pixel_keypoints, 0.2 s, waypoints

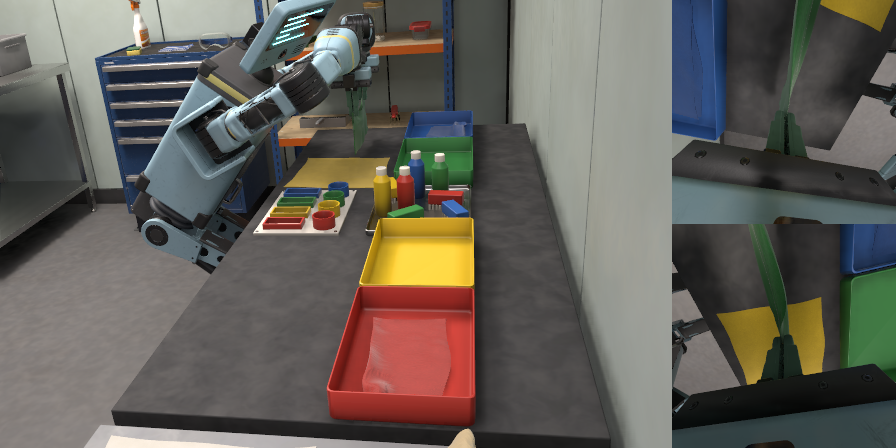R 51 -321 1924, 9 92 39, 98 -2 -19, 3. L 83 -401 2102, 9 91 40, -98 1 19, 3. Base. Camera 618, -8 -92 -39

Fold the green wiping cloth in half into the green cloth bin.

R513268500511332500522331499 L523250500520308500530307499 B499468500
